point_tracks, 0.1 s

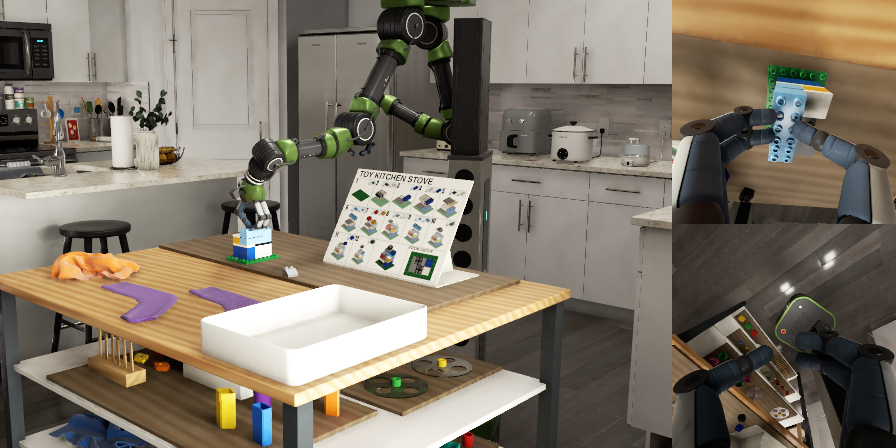R 83 -263 3123, 0 98 18, 94 -6 33, 21, tips 0 -19 129, 12 18 131, -12 18 131. L -247 16 2381, -1 98 18, -74 -13 66, 14, tips 0 16 129, 12 -15 131, -12 -16 131. Base. Camera 1410, 0 -98 -18
0: (356.7, 123.7, 3.102)
1: (351.7, 155.1, 3.116)
2: (361.5, 154.8, 3.129)
3: (0.000, -0.019, 0.129)
4: (0.012, 0.018, 0.131)
5: (-0.012, 0.018, 0.131)
10: (250.8, 188.0, 2.359)
11: (247.3, 227.7, 2.392)
12: (255.2, 229.2, 2.370)
13: (0.000, 0.016, 0.129)
14: (0.012, -0.015, 0.131)
15: (-0.012, -0.016, 0.131)
base: (0.000, 0.000, 0.000)

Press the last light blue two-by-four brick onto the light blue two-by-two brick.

0: (356.8, 123.7, 3.102)
1: (351.7, 155.1, 3.116)
2: (361.5, 154.8, 3.130)
4: (0.012, 0.018, 0.130)
10: (251.6, 192.3, 2.363)
11: (249.8, 232.1, 2.392)
12: (254.4, 233.1, 2.378)
13: (0.000, 0.008, 0.125)
14: (0.012, -0.010, 0.129)
15: (-0.012, -0.009, 0.128)
